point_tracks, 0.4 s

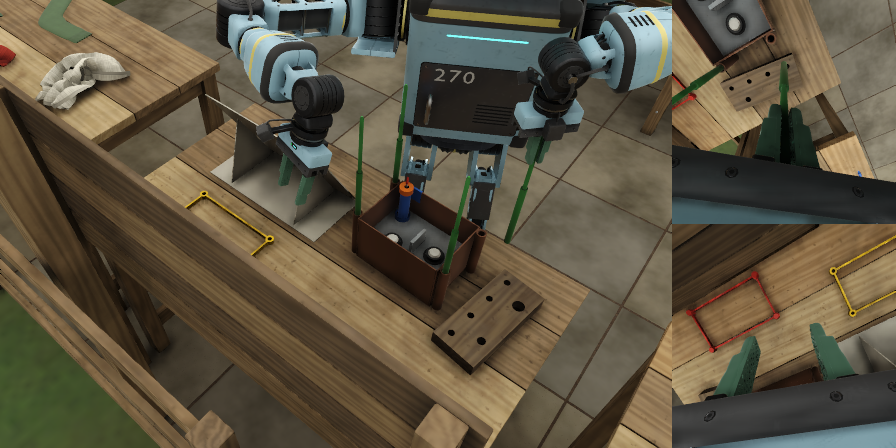R -86 -69 1113, -26 75 61, -57 -63 53, 53. L 392 -134 1113, 3 65 76, 99 -12 6, 8. Base. Camera 1195, 0 -65 -76
0: (305.4, 137.2, 1.039)
1: (301.4, 199.4, 1.094)
2: (281.9, 177.3, 1.132)
10: (549.4, 106.1, 1.022)
11: (540.4, 154.6, 1.114)
12: (526.7, 156.1, 1.112)
base: (0.000, 0.000, 0.000)

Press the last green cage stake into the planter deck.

0: (305.2, 137.2, 1.040)
1: (301.2, 199.4, 1.094)
2: (281.8, 177.3, 1.132)
10: (521.3, 90.8, 1.044)
11: (513.1, 140.1, 1.135)
12: (503.3, 140.7, 1.135)
